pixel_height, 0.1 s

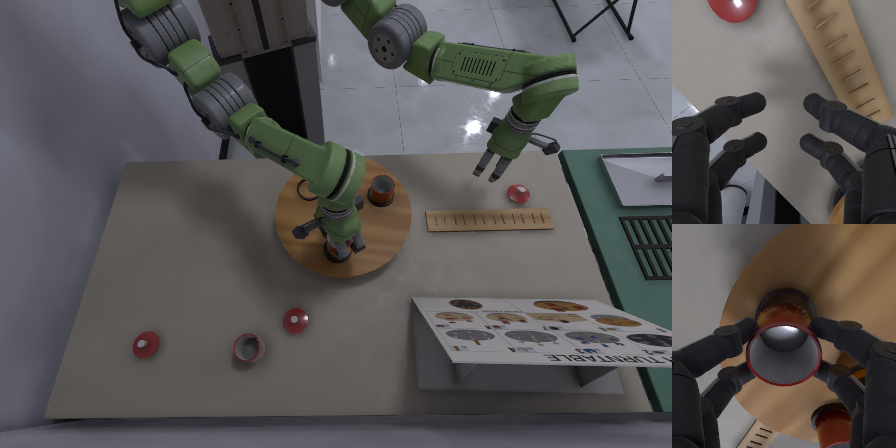R -12 654 275, 0 100 0, -51 0 86, 38, tips 19 -27 146, 18 28 146, -18 26 146, -18 -27 146. L 348 654 457, 0 100 0, -56 0 -83, 28, tips 19 22 147, 18 -22 147, -18 -22 147, -18 22 147. Base. Camera 774, -3 90 43, 100 3 0

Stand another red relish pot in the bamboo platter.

R337239112500500501485t499516495i500476492m500477492r500524492 L489166120500500500501t500500500i500500500m500500500r500500500 B500500500
